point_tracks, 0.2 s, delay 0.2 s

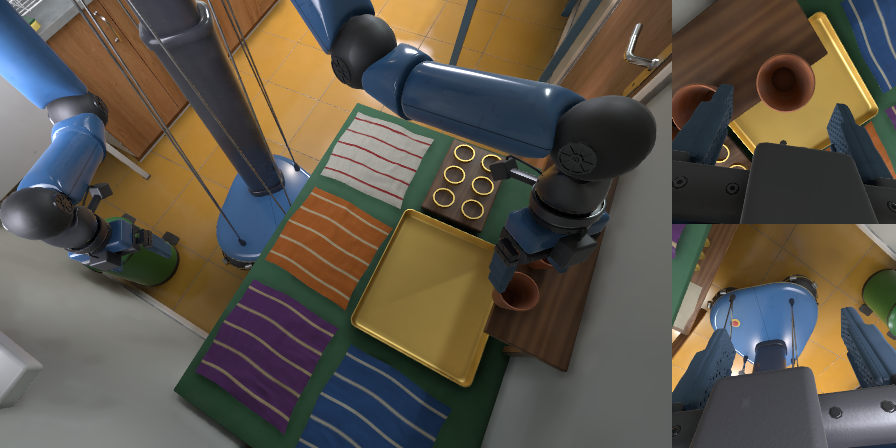R -404 69 651, 8 38 92, -96 28 -3, 94. L 278 68 454, 17 65 74, -96 29 -4, 84. Base. Camera 796, -8 -38 -92
0: (94.7, 237.0, 0.540)
1: (166.9, 248.7, 0.653)
2: (113.1, 264.3, 0.649)
10: (557.2, 214.0, 0.365)
11: (493.8, 280.4, 0.452)
12: (560.9, 259.1, 0.456)
base: (0.000, 0.000, 0.000)

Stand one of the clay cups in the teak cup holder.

0: (103.6, 240.7, 0.559)
1: (172.3, 251.3, 0.671)
2: (120.0, 266.5, 0.668)
10: (557.2, 214.0, 0.365)
11: (493.9, 280.4, 0.452)
12: (560.9, 259.1, 0.456)
